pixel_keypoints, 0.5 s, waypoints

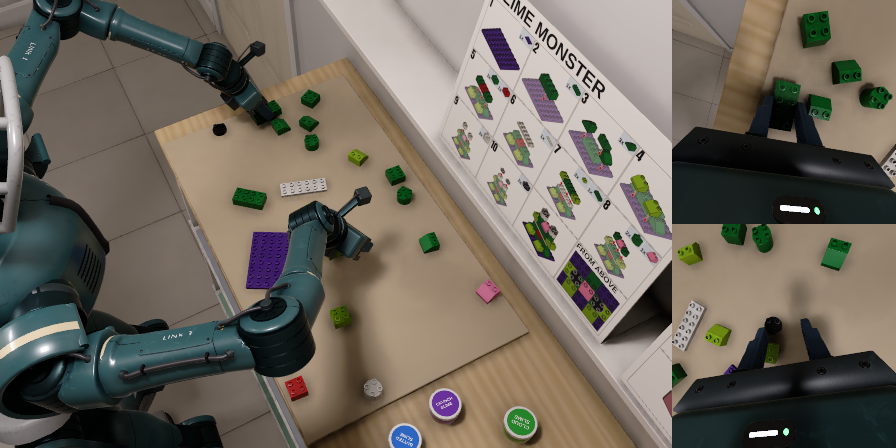R 37 27 1397, 37 13 92, 75 53 -38, 46. L -160 -256 1633, 39 31 87, 54 69 -49, 30. Base. Camera 1242, -4 -56 -83

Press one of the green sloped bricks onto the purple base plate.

R546487517573492506587532500 L397276478429326480422309477 B500500500
